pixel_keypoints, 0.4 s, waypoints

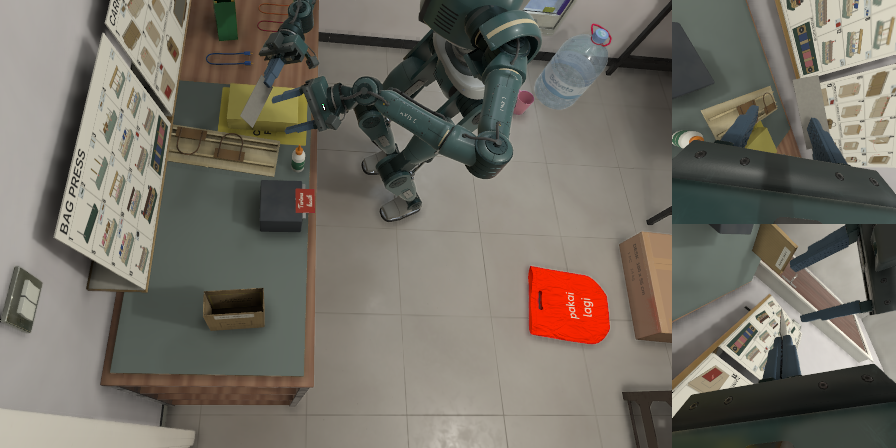R -163 -339 1185, -36 87 -33, 78 9 -62, 0. L -123 -259 1177, -93 18 31, -33 -79 -52, 69. Base. Camera 1259, 12 -39 -91

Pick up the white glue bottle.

R451230499427287501435285497 L517359600469346598475394566 B500500500
